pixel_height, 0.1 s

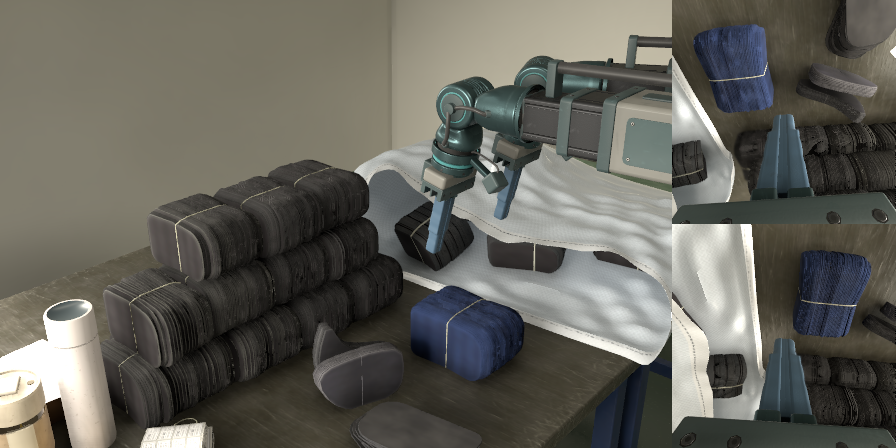R 269 488 1170, -15 98 15, -71 0 -70, 0. L 139 488 1046, -15 98 16, -72 0 -70, 0. Camera 737, -1 39 92, 100 3 0

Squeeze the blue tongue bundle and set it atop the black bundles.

R500225222500500500501 L434259222500500500500
